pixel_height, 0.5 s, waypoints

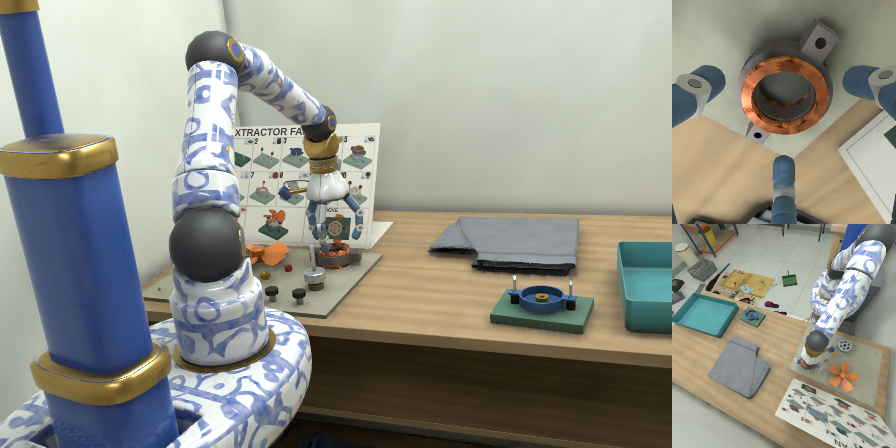R -61 524 1472, 1 100 -1, 30 0 95, 84, tips 0 -50 147, 43 25 147, -43 25 147. Base. Camera 595, -3 32 95, 99 10 0

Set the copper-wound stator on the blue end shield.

R333244053500500500497t500503500i498498500m502499500 B500500500
